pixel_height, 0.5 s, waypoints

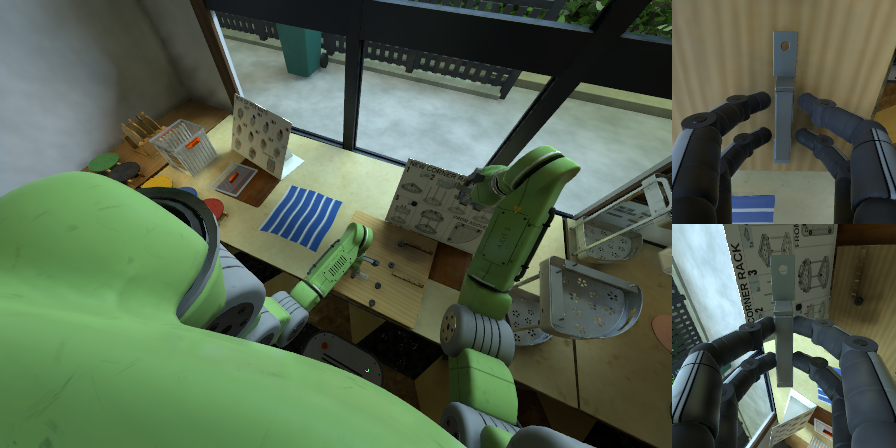R 377 482 409, 14 82 55, -40 56 -73, 10, tips 19 -13 146, 18 13 147, -18 13 146, -18 -13 146. L 66 855 329, 0 100 0, -44 0 -90, 22, tips 18 19 147, 18 -19 147, -18 -19 147, -18 19 147. Base. Camera 904, 0 85 53, 100 0 0

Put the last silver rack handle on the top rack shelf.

R470190421500500500490t500512495i500479490m500482492r500519491 L352266048500501500478t500495500i500505500m500505500r500495500 B500500500
